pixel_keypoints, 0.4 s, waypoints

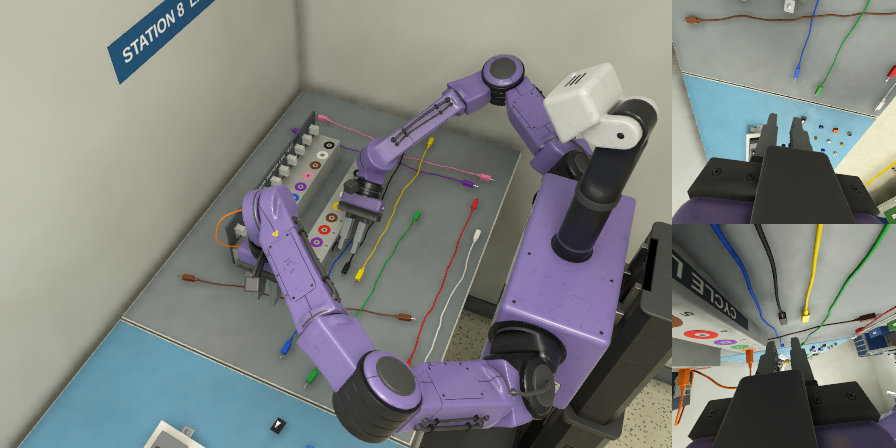R 29 50 1379, -31 95 8, 91 31 -26, 21. L -125 127 1094, -11 69 71, 91 35 -20, 21. Base. Camera 1149, 0 -65 -76

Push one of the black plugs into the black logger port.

R526482519503551519519559519 L433537500 B500500500
